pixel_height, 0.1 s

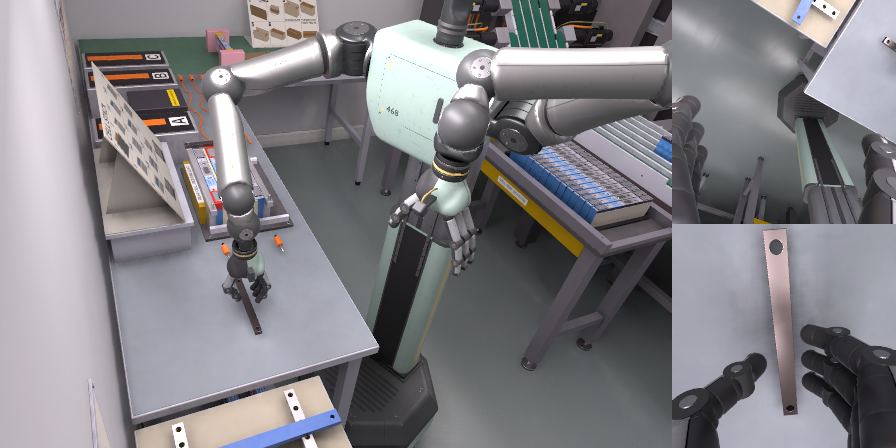R -112 990 925, 5 100 2, 92 -5 40, 28, tips 0 -24 145, 23 22 147, 0 22 147, -23 22 147. L 238 573 701, 0 100 0, -75 0 66, 126, tips 0 76 145, 23 -74 147, 0 -74 147, -23 -74 147. Base. Camera 1039, 8 62 78, 99 -12 0

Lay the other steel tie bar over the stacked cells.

R247295041500500500501t500499500i500500500m500500500r500500500 L427240466 B500500500
